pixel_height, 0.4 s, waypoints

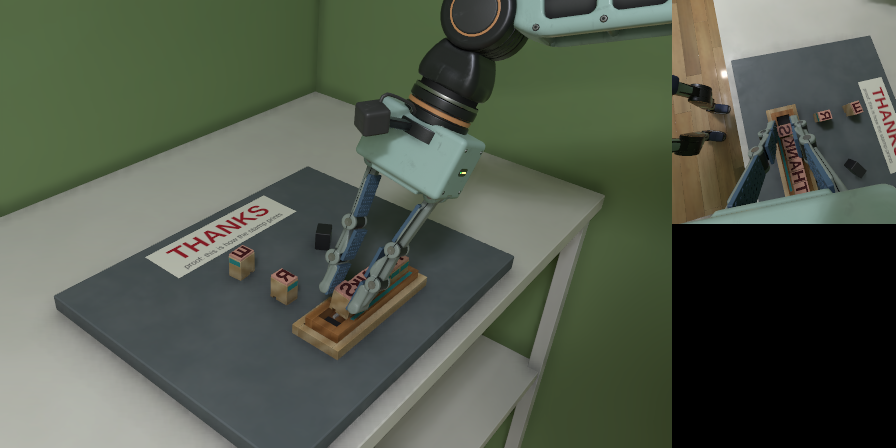R 38 412 538, -37 90 -21, -77 -17 62, 23. Camera 493, 3 54 84, 100 -6 0

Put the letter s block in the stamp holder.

R347284076490500488477
